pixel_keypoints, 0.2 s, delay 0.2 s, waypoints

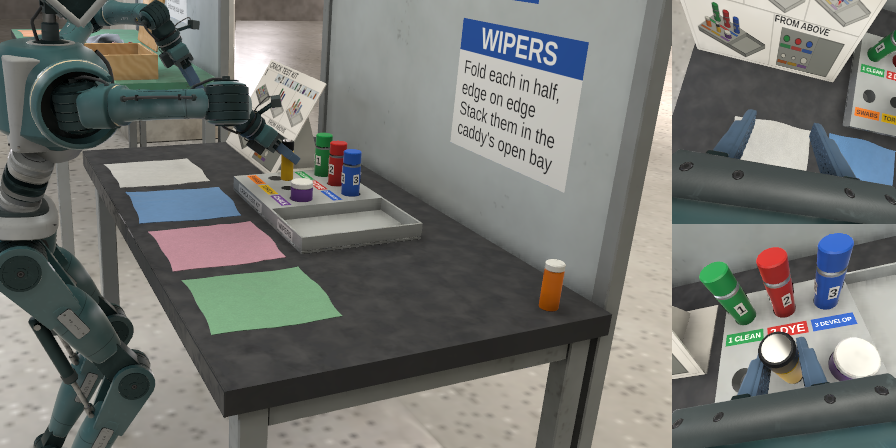R -112 -168 1935, 66 50 56, 46 32 -83, 30. L -385 -383 2114, 41 76 51, 43 34 -84, 66. Base. Camera 1500, 5 -94 -35

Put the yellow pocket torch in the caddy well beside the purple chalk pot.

R421365504452402502460408505 L337232500 B500500500
